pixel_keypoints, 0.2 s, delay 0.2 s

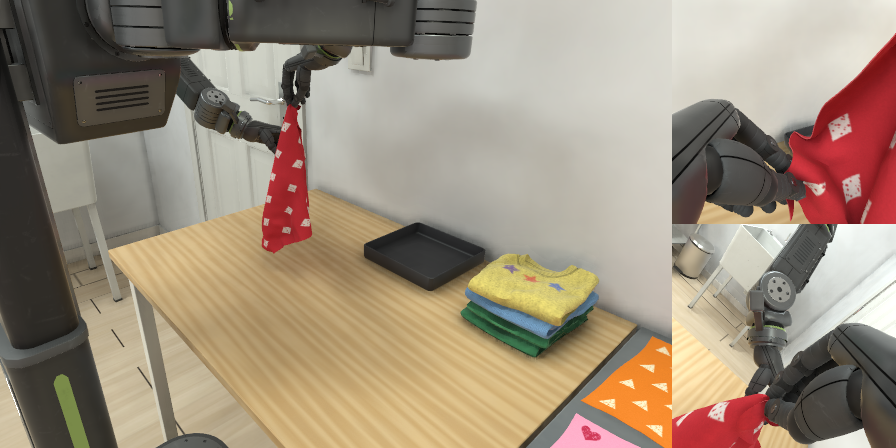R -81 -240 943, -15 82 55, -69 -48 53, 0, tips 14 38 102, 18 49 106, 4 49 106, -11 42 102, -23 44 92. L -112 -144 1077, 47 87 -15, -82 36 -45, 0, tips 13 -36 105, 17 -45 106, 2 -37 105, -11 -38 102, -23 -40 92. Base. Camera 1311, -1 -91 -42

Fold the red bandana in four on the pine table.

R475239487470333493464327494t501514493i499488495m500493497r500501500l500500500 L414289479432362491442357493t503470485i499517492m502506496r500500500l500499500 B500500500
